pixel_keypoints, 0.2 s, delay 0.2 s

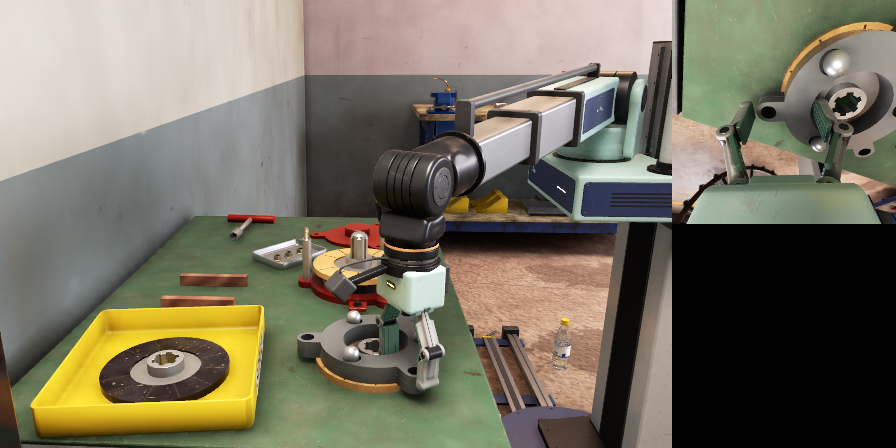R 87 172 715, 0 96 28, -46 -25 85, 72. Base. Camera 401, 0 -96 -28

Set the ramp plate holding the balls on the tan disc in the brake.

R573571500586727511554687489 B500500500
